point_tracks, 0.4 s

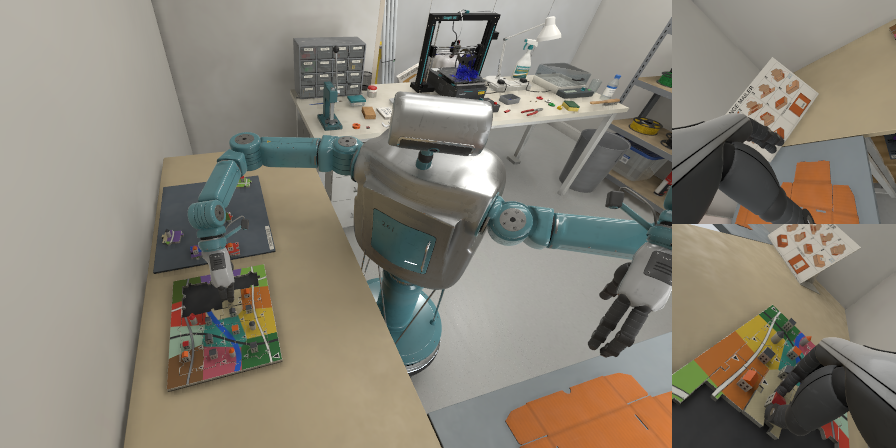R -278 187 877, -4 74 67, 29 65 -70, 4, tips 15 33 124, 16 58 126, 7 45 64. L 431 151 536, -5 73 68, 59 -53 62, 96, tips 15 12 123, 21 -106 124, 4 -106 125. Base. Camera 1578, 5 -73 -68
0: (220.7, 263.8, 0.797)
1: (229.0, 290.4, 0.885)
2: (229.7, 297.6, 0.868)
3: (0.015, 0.033, 0.124)
4: (0.016, 0.058, 0.126)
5: (0.007, 0.045, 0.064)
10: (654.8, 269.3, 0.455)
11: (605.5, 293.3, 0.572)
12: (599.0, 344.0, 0.500)
13: (0.015, 0.012, 0.123)
14: (0.021, -0.106, 0.124)
15: (0.004, -0.106, 0.125)
base: (0.000, 0.000, 0.000)

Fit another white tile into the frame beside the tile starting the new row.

0: (220.9, 264.1, 0.798)
1: (229.3, 291.2, 0.885)
2: (229.8, 297.2, 0.871)
3: (0.015, 0.038, 0.123)
4: (0.017, 0.053, 0.125)
10: (654.8, 269.2, 0.455)
11: (605.5, 293.3, 0.572)
12: (599.0, 344.0, 0.500)
